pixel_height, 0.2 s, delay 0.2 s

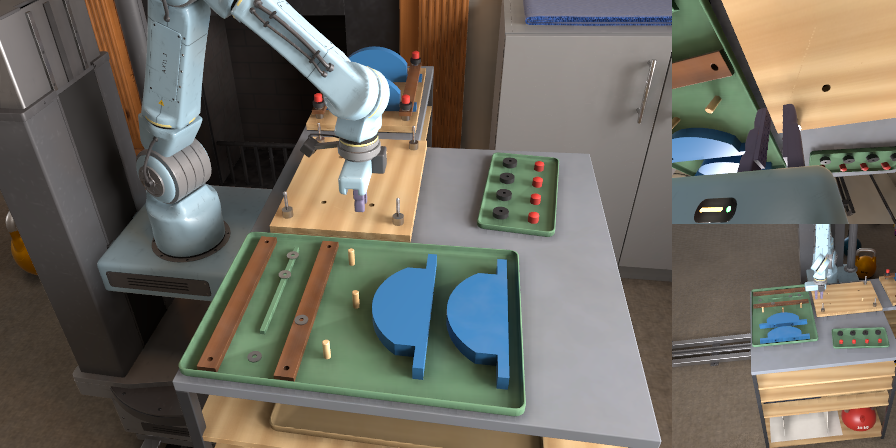R 6 586 899, 0 100 0, 20 0 98, 16. Base. Camera 654, -4 58 82, 100 6 0

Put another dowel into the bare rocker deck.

R350226068500500500500 B500500500
